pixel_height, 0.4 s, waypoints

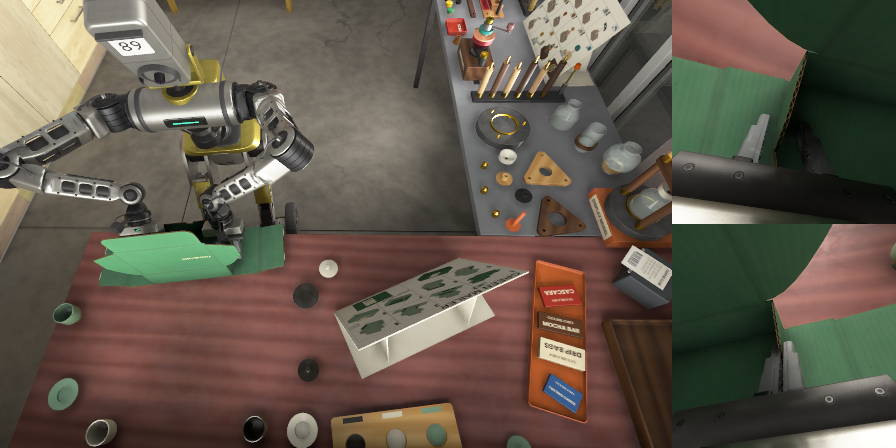R -586 965 384, 8 68 -73, -99 0 -11, 2. L -350 995 416, 4 89 -45, -100 0 -9, 37. Base. Camera 1014, -2 89 46, 100 3 0

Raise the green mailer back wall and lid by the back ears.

R150261044502500500498 L232254015499500500463 B500500500
